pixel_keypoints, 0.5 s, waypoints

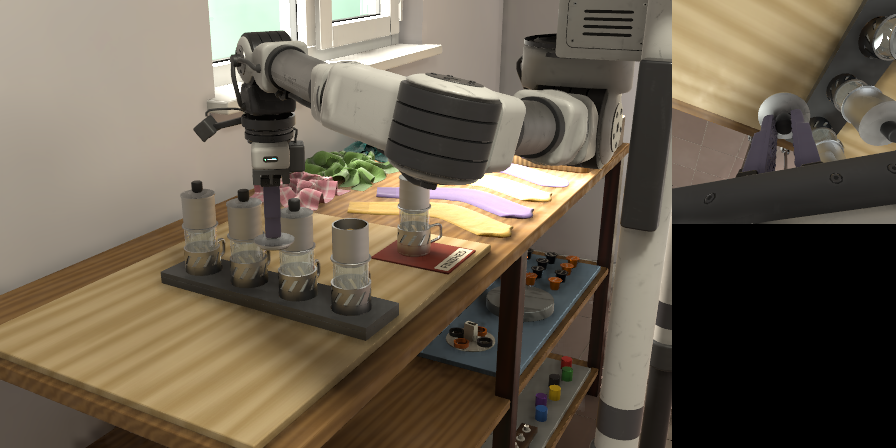R -86 2 1068, 1 94 33, -10 -33 94, 16. Base. Camera 540, -2 -94 -33

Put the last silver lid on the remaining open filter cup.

R491314533495446535492437528
